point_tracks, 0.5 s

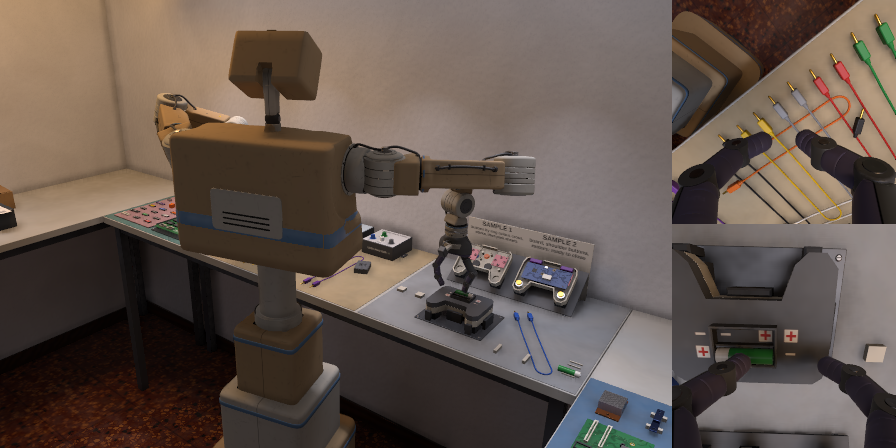R 322 165 1587, 2 94 34, -77 -20 60, 54, tips 0 -35 146, 0 35 147. L -308 -6 1890, 1 94 35, -28 -34 90, 18, tips 0 18 146, 0 -17 146. Base. Camera 793, 0 -94 -35
0: (454.5, 242.7, 1.546)
1: (464.4, 286.8, 1.565)
2: (440.5, 279.6, 1.609)
3: (0.000, -0.035, 0.146)
4: (0.000, 0.035, 0.147)
10: (238.5, 185.9, 1.847)
11: (240.1, 219.1, 1.907)
12: (241.6, 223.0, 1.872)
13: (0.000, 0.018, 0.146)
14: (0.000, -0.017, 0.146)
base: (0.000, 0.000, 0.000)

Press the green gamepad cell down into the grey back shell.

0: (456.5, 240.3, 1.540)
1: (466.1, 284.7, 1.560)
2: (441.4, 277.0, 1.605)
3: (0.000, -0.038, 0.147)
10: (239.0, 185.8, 1.848)
11: (240.6, 219.0, 1.907)
12: (242.1, 222.9, 1.873)
13: (0.000, 0.017, 0.146)
